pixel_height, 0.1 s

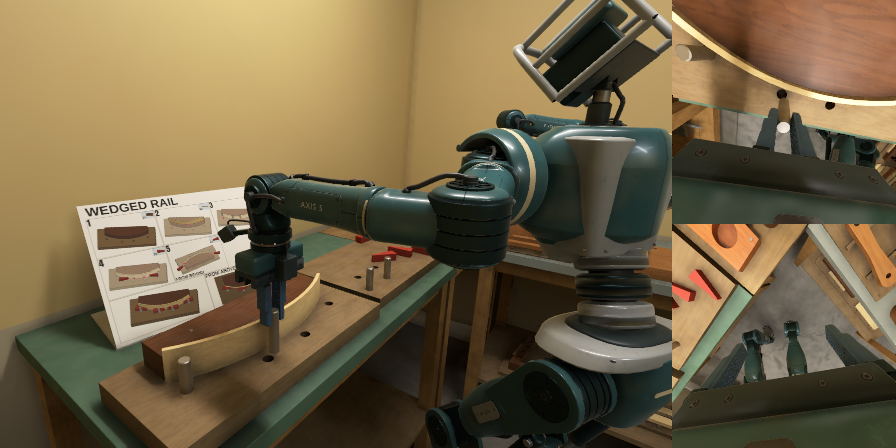R 511 186 1117, 0 100 0, 94 0 34, 110. L -102 313 560, 0 100 0, 59 0 81, 18. Base. Camera 437, 1 26 97, 100 -2 0

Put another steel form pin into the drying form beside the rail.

R500190251 L269315122500500500482 B500500500
